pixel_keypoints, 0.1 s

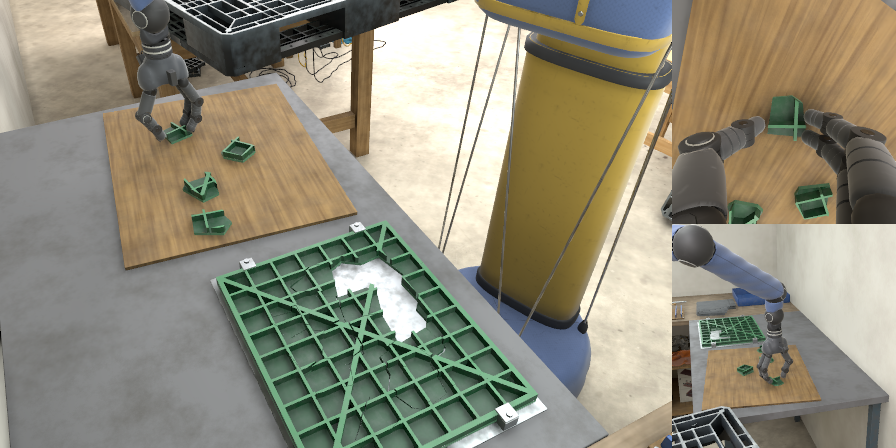R -376 -225 1364, 0 76 65, 72 -45 53, 50, tips 0 -37 177, 15 35 178, -15 36 178. Base. Camera 754, 0 -76 -65

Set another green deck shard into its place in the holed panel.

R328283500326361501350347499t500502500i500498500m500497500 B500500500
